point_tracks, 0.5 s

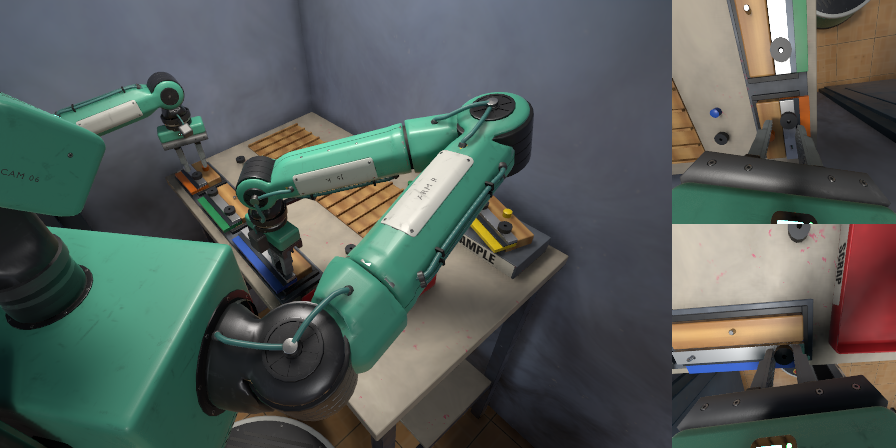R -110 82 801, 9 72 68, 69 45 -56, 26. L -380 -161 1056, 9 72 68, -93 31 -21, 35. Base. Camera 652, -9 -72 -68
0: (269.6, 220.2, 0.719)
1: (274.4, 257.3, 0.814)
2: (288.3, 268.7, 0.788)
10: (178.4, 123.6, 0.974)
11: (184.4, 166.3, 1.050)
12: (204.7, 160.6, 1.062)
base: (0.000, 0.000, 0.000)

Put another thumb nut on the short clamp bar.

0: (269.7, 220.0, 0.719)
1: (275.8, 258.2, 0.812)
2: (287.1, 267.4, 0.791)
10: (195.1, 113.9, 1.004)
11: (205.6, 159.0, 1.067)
12: (213.5, 148.0, 1.105)
